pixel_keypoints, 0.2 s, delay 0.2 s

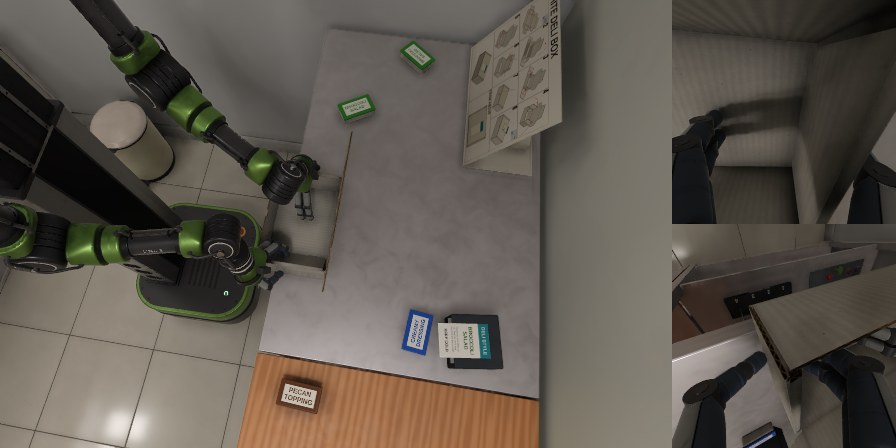R -141 100 1076, 46 2 89, 15 -99 -6, 37, tips 0 -27 144, 12 28 146, -12 26 146. L -67 -90 1160, 16 30 94, 18 -95 27, 126, tips 0 73 145, 12 -73 146, -12 -72 147. Base. Camera 1084, -2 -34 -94

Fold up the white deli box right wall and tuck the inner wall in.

R415561496442572495444551499t500510497i500488498m500488498 L463428507479417503469485512t500500500i500507503m500500500 B500500500
